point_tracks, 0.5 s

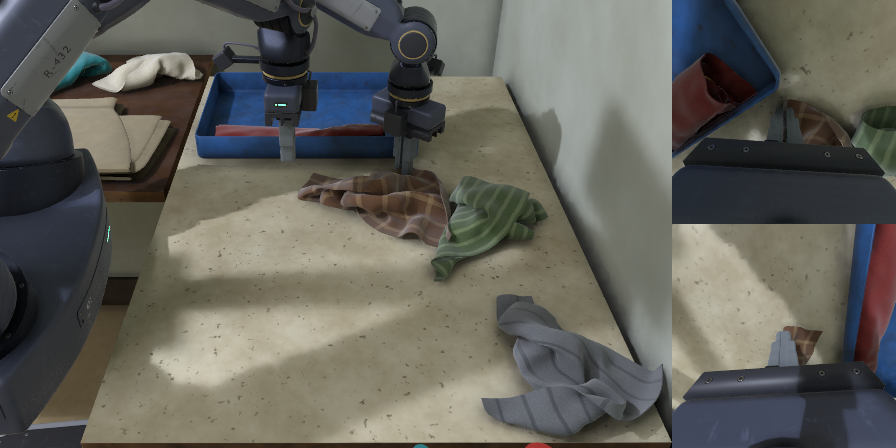R -72 -107 1042, -1 81 58, 6 -58 81, 0. L 112 -96 1146, -1 81 59, 78 37 -50, 3. Base. Camera 611, 0 -81 -59
0: (284.4, 77.3, 0.972)
1: (286.3, 155.2, 1.034)
2: (287.8, 148.6, 1.050)
10: (407.9, 98.7, 1.075)
11: (408.5, 167.1, 1.141)
12: (397.1, 162.6, 1.152)
base: (0.000, 0.000, 0.000)

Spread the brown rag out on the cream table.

0: (298.1, 74.6, 0.995)
1: (293.9, 158.1, 1.039)
2: (306.4, 137.7, 1.091)
10: (420.5, 73.8, 1.051)
11: (420.5, 145.3, 1.116)
12: (408.4, 140.7, 1.128)
